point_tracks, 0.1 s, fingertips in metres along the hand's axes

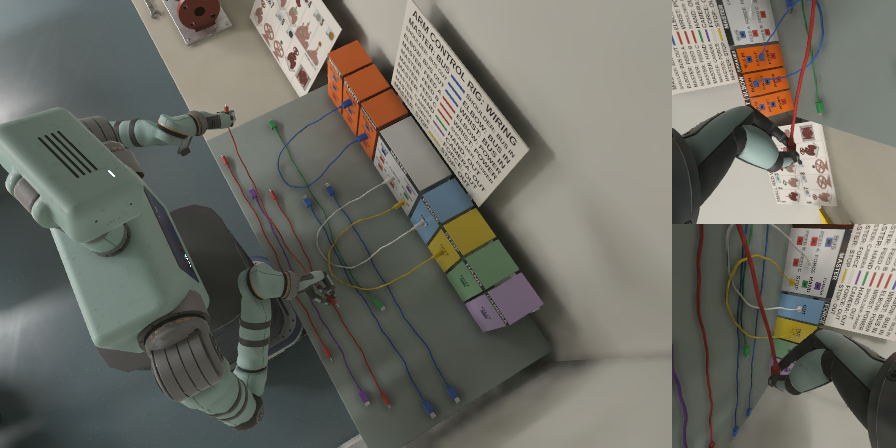R -15 184 1100, 56 69 45, 67 -70 24, 2, tips 13 28 105, 13 48 106, 5 38 53. L -313 -314 1265, -1 -52 85, -100 0 0, 3, tips 13 -28 104, 13 -50 106, 5 -37 55. Base. Camera 2058, 1 -32 -95
0: (300.1, 265.5, 1.047)
1: (326.0, 300.3, 1.098)
2: (332.0, 293.7, 1.103)
3 thumb: (0.013, 0.028, 0.105)
4 index: (0.013, 0.048, 0.106)
5 middle: (0.005, 0.038, 0.053)
10: (216.0, 127.1, 1.163)
11: (221.4, 113.0, 1.265)
12: (229.4, 113.0, 1.265)
13 thumb: (0.013, -0.028, 0.104)
14 index: (0.013, -0.050, 0.106)
15 middle: (0.005, -0.037, 0.055)
base: (0.000, 0.000, 0.000)

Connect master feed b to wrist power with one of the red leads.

0: (300.0, 263.1, 1.049)
1: (326.2, 297.7, 1.099)
2: (331.6, 291.8, 1.104)
3 thumb: (0.014, 0.041, 0.101)
4 index: (0.015, 0.035, 0.101)
10: (216.2, 125.7, 1.167)
11: (222.1, 112.0, 1.270)
12: (229.1, 111.9, 1.270)
13 thumb: (0.013, -0.033, 0.103)
14 index: (0.014, -0.046, 0.104)
base: (0.020, 0.047, 0.000)
